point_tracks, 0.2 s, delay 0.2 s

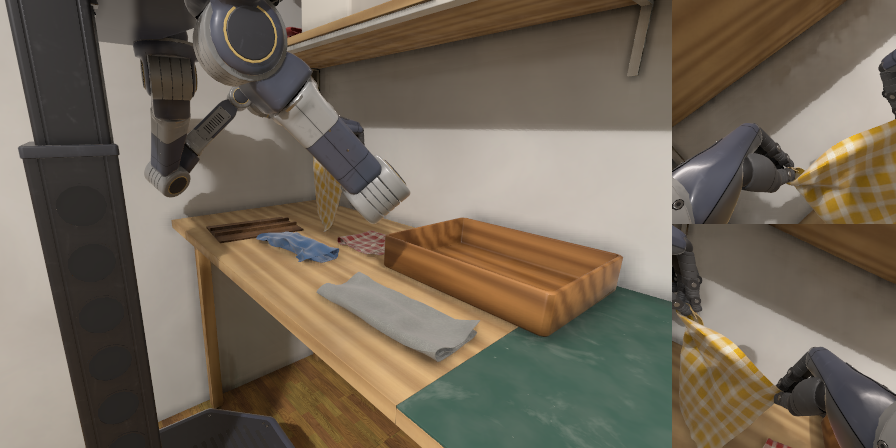R 27 -188 974, 14 72 68, 72 -54 43, 0, tips 14 39 125, 21 50 125, 4 48 125, -13 47 122, -28 49 109. L -74 -284 1124, 55 72 42, -75 65 -13, 0, tips 15 -38 126, 20 -51 126, 3 -47 126, -13 -47 122, -28 -49 109. Base. Camera 1070, 1 -96 -27
0: (339.1, 112.5, 0.893)
1: (342.3, 155.5, 0.970)
2: (347.5, 152.1, 0.978)
3: (0.014, 0.039, 0.125)
4: (0.021, 0.050, 0.125)
5: (0.004, 0.048, 0.125)
6: (-0.013, 0.047, 0.122)
7: (-0.028, 0.049, 0.109)
10: (288.0, 99.1, 1.074)
11: (308.9, 134.3, 1.123)
12: (313.7, 130.3, 1.126)
13: (0.015, -0.038, 0.126)
14: (0.020, -0.051, 0.126)
15: (0.003, -0.047, 0.126)
16: (-0.013, -0.047, 0.122)
17: (-0.028, -0.049, 0.109)
base: (0.000, 0.000, 0.000)

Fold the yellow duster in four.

0: (335.6, 99.3, 0.891)
1: (347.6, 142.6, 0.962)
2: (352.1, 138.4, 0.971)
3: (0.017, 0.056, 0.120)
4: (0.020, 0.041, 0.123)
5: (0.005, 0.044, 0.123)
10: (288.3, 98.7, 1.075)
11: (308.2, 134.1, 1.127)
12: (313.0, 130.3, 1.131)
13: (0.017, -0.056, 0.120)
14: (0.020, -0.041, 0.122)
15: (0.004, -0.043, 0.124)
17: (-0.028, -0.050, 0.109)
